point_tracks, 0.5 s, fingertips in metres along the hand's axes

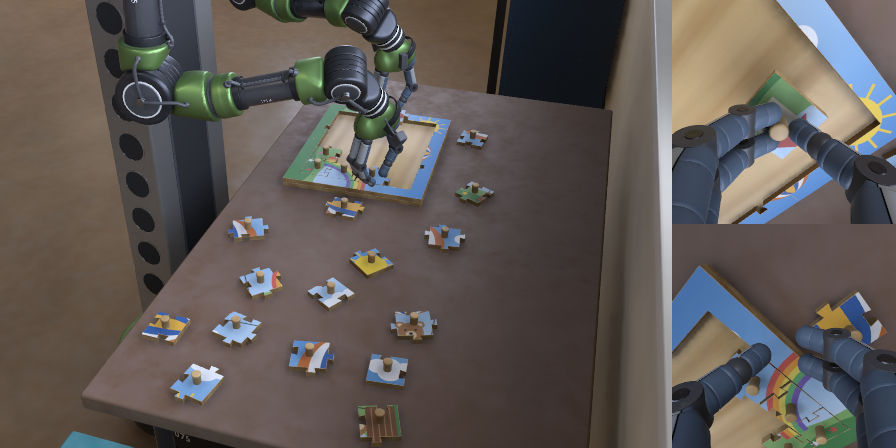R 74 -96 1494, 0 79 61, -82 35 -45, 18, tips 0 -18 146, 12 17 147, -12 17 147. L 123 -253 1703, 1 82 57, 92 -24 33, 5, tips 0 12 146, 12 -10 147, -12 -10 147. Base. Camera 852, 0 -82 -58
0: (376.4, 116.1, 1.421)
1: (382.5, 168.6, 1.503)
2: (366.3, 175.1, 1.485)
3 thumb: (0.000, -0.018, 0.146)
4 index: (0.012, 0.017, 0.147)
5 middle: (-0.012, 0.017, 0.147)
10: (394.4, 52.5, 1.634)
11: (397.5, 104.2, 1.707)
12: (387.2, 106.3, 1.699)
13 thumb: (0.000, 0.012, 0.146)
14 index: (0.012, -0.010, 0.147)
15 middle: (-0.012, -0.010, 0.147)
base: (0.000, 0.000, 0.000)

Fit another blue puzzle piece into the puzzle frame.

0: (381.6, 162.8, 1.286)
1: (389.2, 219.7, 1.364)
2: (368.8, 224.9, 1.352)
10: (349.7, 48.1, 1.690)
11: (354.1, 98.5, 1.762)
12: (344.3, 100.1, 1.756)
13 thumb: (0.000, 0.010, 0.145)
14 index: (0.012, -0.010, 0.146)
15 middle: (-0.012, -0.009, 0.146)
